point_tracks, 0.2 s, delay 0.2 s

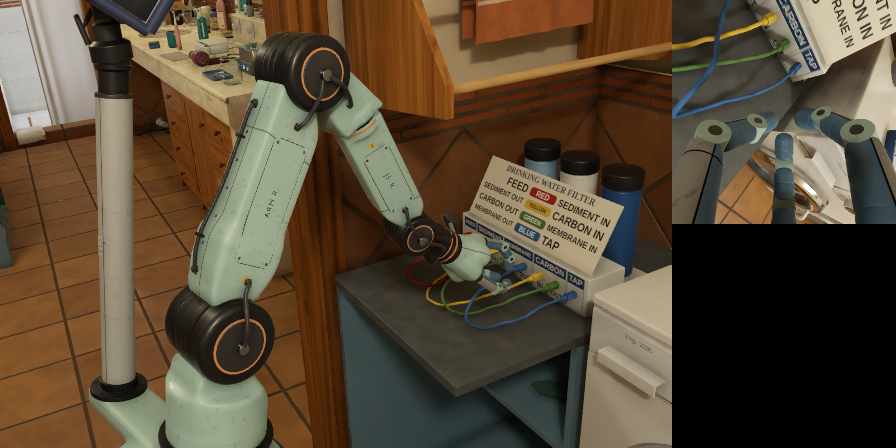R 313 98 1257, 75 36 55, 63 -14 -77, 18, tips 0 -16 147, 17 10 146, -13 8 147. Base. Camera 1487, -7 -91 -41
0: (459.6, 253.5, 1.191)
1: (492.8, 275.5, 1.272)
2: (509.1, 273.9, 1.243)
3: (0.000, -0.016, 0.147)
4: (0.017, 0.010, 0.146)
5: (-0.013, 0.008, 0.147)
base: (0.000, 0.000, 0.000)

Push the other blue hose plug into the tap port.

0: (456.0, 253.6, 1.187)
1: (488.9, 276.5, 1.268)
2: (505.4, 275.0, 1.239)
5: (-0.013, 0.008, 0.146)
